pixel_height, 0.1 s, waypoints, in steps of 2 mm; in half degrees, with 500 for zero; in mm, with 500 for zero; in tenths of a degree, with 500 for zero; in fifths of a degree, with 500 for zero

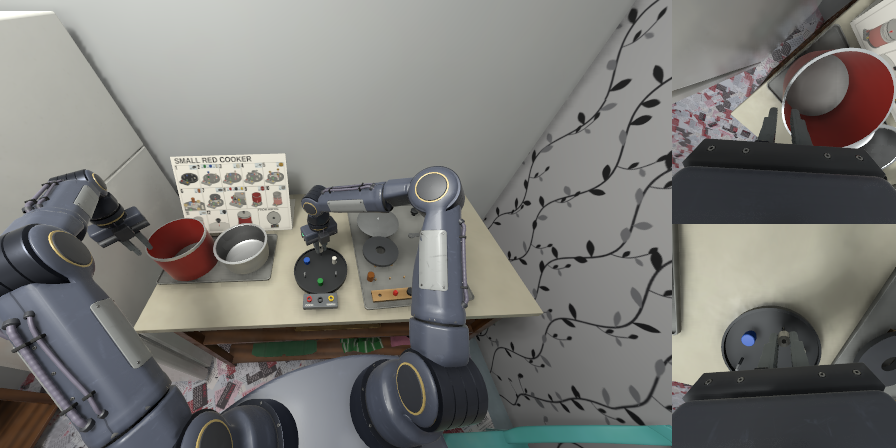R -53 642 475, 0 100 0, 88 0 48, 16. L -573 539 398, 0 100 -1, 67 0 74, 18. Base. Head -14 47. Camera 1504, 0 74 68, 100 0 0

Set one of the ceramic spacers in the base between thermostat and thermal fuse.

R320248428500500500484 L142247483500500500499 B500499500 E498500
